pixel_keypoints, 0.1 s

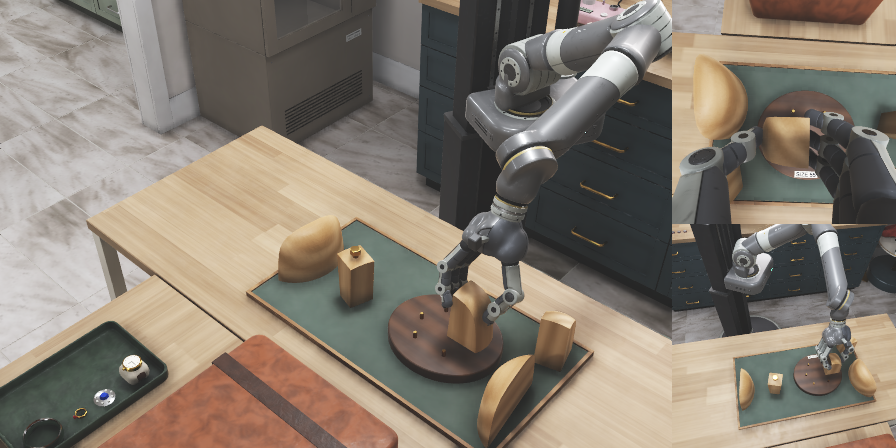R 249 143 1494, -27 90 34, -72 -42 55, 50, tips 0 -38 176, 30 35 178, 0 36 178, -30 37 178. Base. Camera 1198, -3 -78 -62

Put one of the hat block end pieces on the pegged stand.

R656532502647630505623608499t500530489i500483496m500482496r500482496 B500500500
